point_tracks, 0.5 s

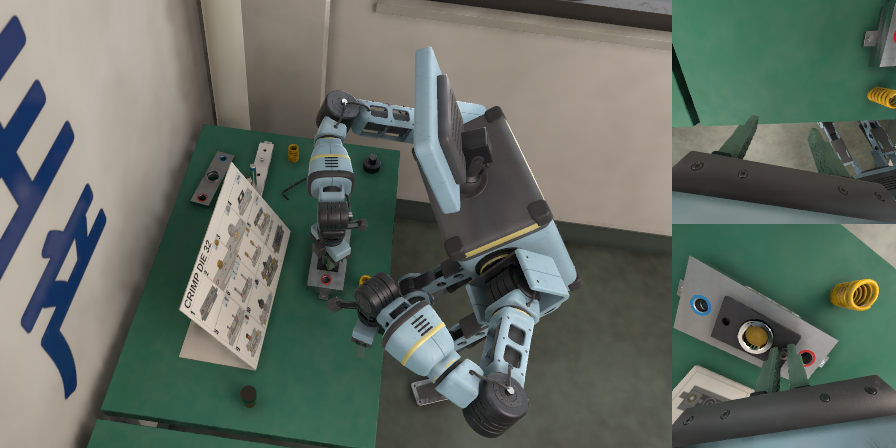R -20 102 1596, -6 58 81, 58 68 -45, 12. L 71 266 1399, -6 59 80, 39 -73 56, 70. Base. Camera 2260, 6 -58 -81
0: (329.9, 235.7, 1.499)
1: (324.2, 257.2, 1.604)
2: (331.0, 265.6, 1.589)
10: (371.2, 313.4, 1.302)
11: (372.6, 321.9, 1.424)
12: (358.7, 354.2, 1.373)
base: (0.000, 0.000, 0.000)

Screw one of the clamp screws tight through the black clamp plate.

0: (329.4, 235.8, 1.499)
1: (329.0, 258.6, 1.602)
2: (325.1, 264.0, 1.591)
10: (370.9, 313.4, 1.302)
11: (372.5, 321.9, 1.424)
12: (358.5, 354.3, 1.374)
